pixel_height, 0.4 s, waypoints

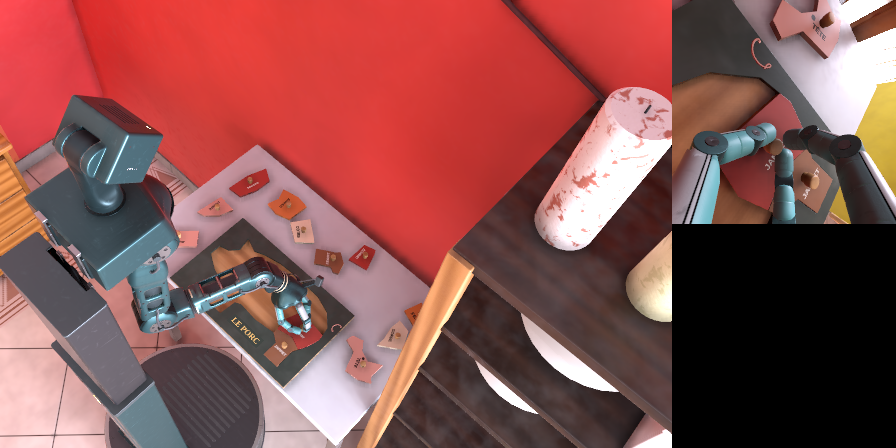R 42 1693 684, 40 75 -52, -46 -32 -83, 13, tips 0 -18 152, 7 4 149, -16 9 152. Base. Camera 1736, 7 86 51, 100 -8 0

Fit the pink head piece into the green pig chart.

R308324071500502500534t500483501i521512503m485509500 B500500500
